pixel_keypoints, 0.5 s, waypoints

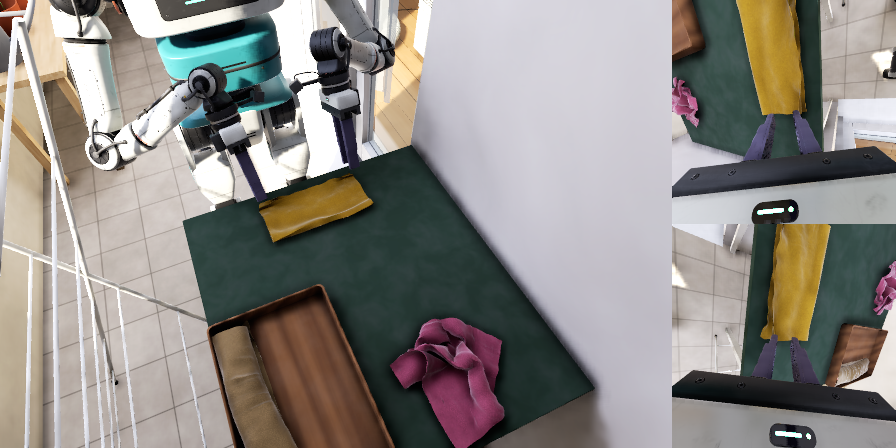R -176 -71 938, 32 84 45, 34 34 -88, 24. L 34 -151 972, 20 85 49, -34 -41 84, 34. Base. Camera 784, -3 -57 -82

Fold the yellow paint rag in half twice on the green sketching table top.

R405397500422457516428469521 L503330500 B500500500
